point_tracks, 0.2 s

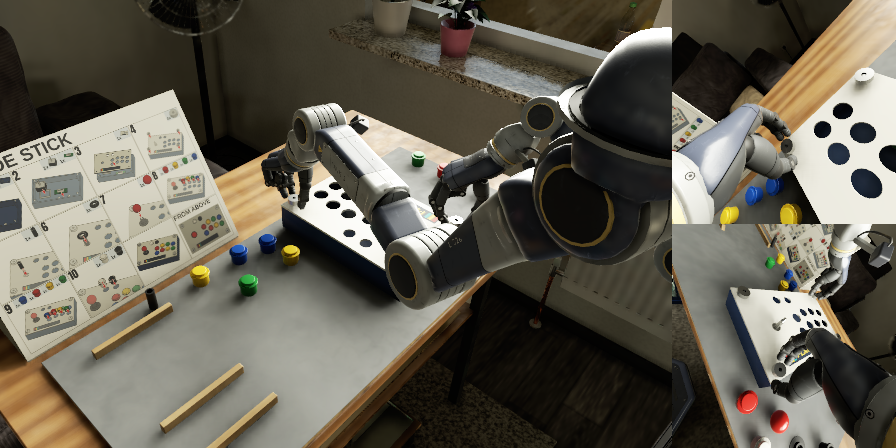R 224 -12 1041, -1 78 63, -100 -7 7, 31, tips 15 23 124, 24 69 125, 6 70 125, -10 41 61, -22 40 55. L -80 -53 1086, -1 78 62, 57 52 -64, 32, tips 15 -23 124, 23 -70 125, 7 -70 126, -10 -40 61, -22 -40 55. Base. Camera 715, 2 -78 -62
0: (466.5, 161.4, 0.965)
1: (470.3, 217.4, 1.039)
2: (442.3, 215.5, 1.042)
3: (0.015, 0.023, 0.124)
4: (0.024, 0.069, 0.125)
5: (0.006, 0.070, 0.125)
6: (-0.010, 0.041, 0.061)
7: (-0.022, 0.040, 0.055)
10: (291.4, 141.0, 1.011)
11: (300.6, 201.9, 1.069)
12: (286.7, 188.9, 1.102)
13: (0.015, -0.023, 0.124)
14: (0.023, -0.070, 0.125)
15: (0.007, -0.070, 0.126)
16: (-0.010, -0.040, 0.061)
17: (-0.022, -0.040, 0.055)
base: (0.000, 0.000, 0.000)

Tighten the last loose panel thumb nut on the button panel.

0: (466.6, 161.6, 0.964)
1: (466.9, 214.5, 1.045)
2: (445.2, 218.7, 1.034)
3: (0.015, 0.029, 0.124)
4: (0.024, 0.065, 0.125)
5: (0.006, 0.065, 0.125)
6: (-0.010, 0.041, 0.066)
7: (-0.021, 0.039, 0.060)
10: (290.9, 140.5, 1.012)
11: (302.5, 198.6, 1.077)
12: (283.9, 191.3, 1.096)
13: (0.015, -0.029, 0.124)
14: (0.024, -0.065, 0.125)
15: (0.007, -0.064, 0.126)
16: (-0.010, -0.040, 0.066)
17: (-0.021, -0.039, 0.060)
